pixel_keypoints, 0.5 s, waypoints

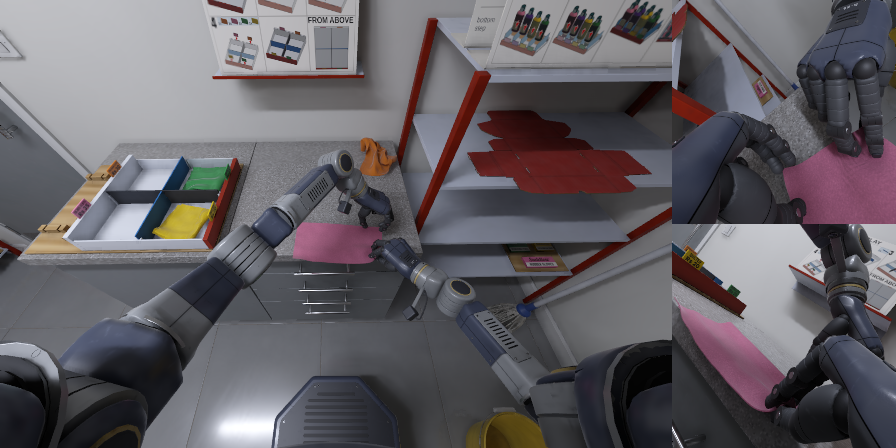R 110 89 716, -45 4 89, -49 -85 -21, 0, tips 12 40 125, 23 47 125, 4 52 126, -10 42 56, -22 42 51. L 113 5 744, 1 62 79, -100 -6 6, 32, tips 15 -23 124, 24 -70 125, 6 -70 125, -10 -40 66, -21 -39 59. Base. Head 0 52. Camera 635, 0 -61 -79

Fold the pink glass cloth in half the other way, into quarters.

R565549500t505524490i497490495m501488493r500501500l500500500 L547467510535506509549507510t500500500i500500500m500500500r500500500l500500500 B500500500
